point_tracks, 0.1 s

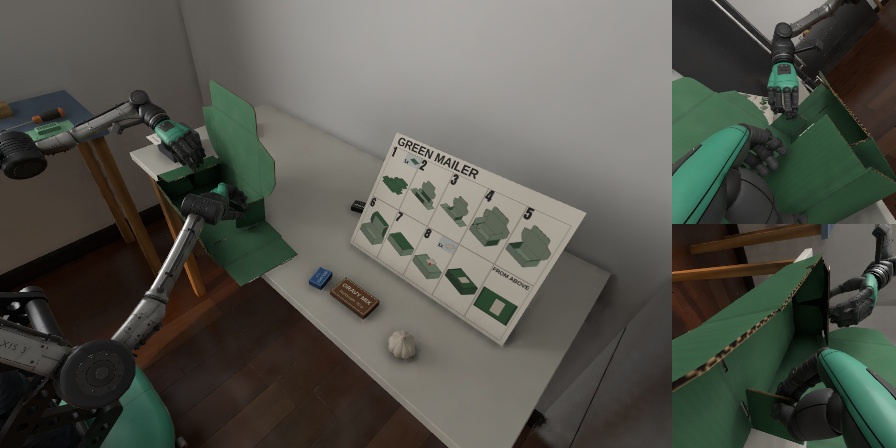R -250 -27 963, 51 21 84, -69 -49 54, 0, tips 17 43 123, 21 55 125, 6 54 126, -9 34 113, -28 49 109. L -428 -170 1074, 39 78 48, -63 -16 76, 63, tips 14 -9 124, 22 -92 125, 3 -80 124, -12 -79 121, -28 -81 110. Base. Camera 1477, 1 -75 -66
0: (202.1, 200.9, 0.863)
1: (241.3, 214.6, 0.958)
2: (237.1, 211.0, 0.968)
3: (0.017, 0.043, 0.123)
4: (0.021, 0.055, 0.125)
5: (0.006, 0.054, 0.126)
6: (-0.009, 0.034, 0.113)
7: (-0.028, 0.049, 0.109)
10: (162.7, 127.2, 1.016)
11: (183.6, 164.1, 1.106)
12: (192.9, 165.1, 1.043)
13: (0.014, -0.009, 0.124)
14: (0.022, -0.092, 0.125)
15: (0.003, -0.080, 0.124)
16: (-0.012, -0.079, 0.121)
17: (-0.028, -0.081, 0.110)
base: (0.000, 0.000, 0.000)

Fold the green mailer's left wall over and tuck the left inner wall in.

0: (203.2, 201.9, 0.866)
1: (242.0, 215.9, 0.961)
2: (237.8, 212.3, 0.971)
3: (0.020, 0.074, 0.105)
4: (0.020, 0.035, 0.116)
5: (0.005, 0.041, 0.120)
6: (-0.010, 0.037, 0.115)
7: (-0.028, 0.050, 0.109)
10: (163.7, 129.1, 1.022)
11: (185.6, 166.6, 1.101)
12: (192.7, 166.5, 1.049)
13: (0.018, -0.051, 0.114)
14: (0.021, -0.059, 0.121)
15: (0.004, -0.070, 0.123)
16: (-0.013, -0.079, 0.121)
base: (0.000, 0.000, -0.001)
